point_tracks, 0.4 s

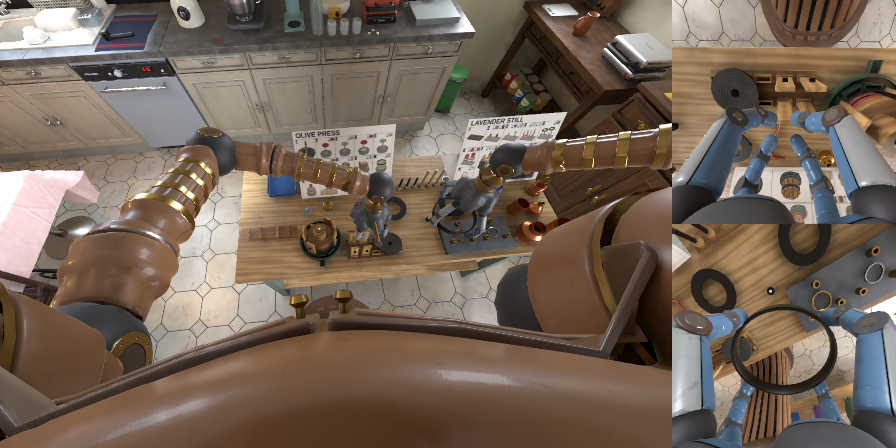R 416 -34 809, 0 42 91, 37 84 -39, 140, tips 0 -79 179, 79 0 179, 0 80 179, -80 0 179. L 116 21 874, 0 42 91, -63 71 -33, 34, tips 0 27 179, 26 0 179, 0 -27 179, -26 0 178. Base. Camera 1742, 0 -42 -91
0: (472.2, 195.2, 0.700)
1: (441.2, 195.2, 0.840)
2: (467.4, 232.9, 0.777)
3: (0.000, -0.079, 0.179)
4: (0.079, 0.000, 0.179)
5: (0.000, 0.080, 0.179)
6: (-0.080, 0.000, 0.179)
10: (369.8, 214.0, 0.765)
11: (361.4, 233.7, 0.865)
12: (369.7, 223.5, 0.883)
13: (0.000, 0.027, 0.179)
14: (0.026, 0.000, 0.179)
15: (0.000, -0.027, 0.179)
16: (-0.026, 0.000, 0.178)
base: (0.000, 0.000, 0.000)

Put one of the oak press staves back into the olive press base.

0: (472.3, 195.1, 0.699)
1: (442.4, 196.7, 0.837)
2: (466.2, 231.0, 0.780)
3: (-0.001, -0.061, 0.178)
4: (0.045, 0.003, 0.175)
5: (-0.002, 0.043, 0.175)
6: (-0.042, 0.003, 0.174)
10: (368.1, 217.9, 0.793)
11: (360.1, 236.5, 0.893)
12: (368.2, 226.6, 0.910)
14: (0.026, 0.000, 0.178)
15: (0.000, -0.027, 0.178)
16: (-0.027, 0.000, 0.179)
